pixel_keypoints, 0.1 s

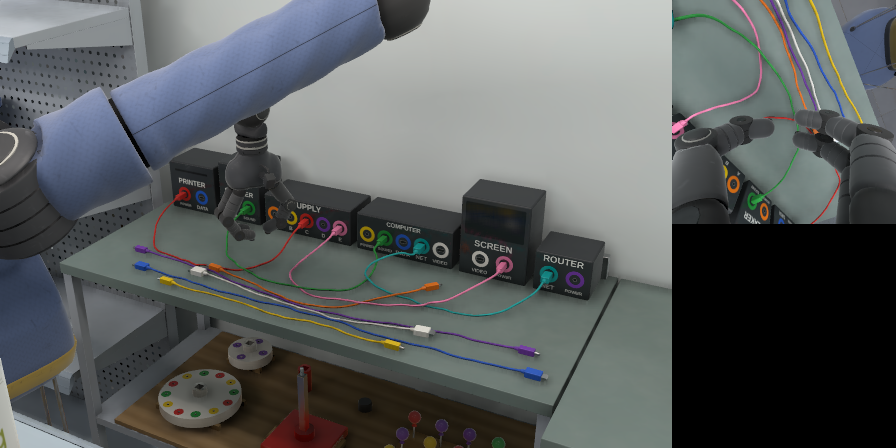R -155 19 1687, 2 90 43, -91 20 -37, 22, tips 0 -23 158, 15 21 160, -15 22 160. Base. Camera 824, -2 -91 -42

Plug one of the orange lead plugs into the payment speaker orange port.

R406430505421508507400518502t500500500i500500500m500500500 B500500500
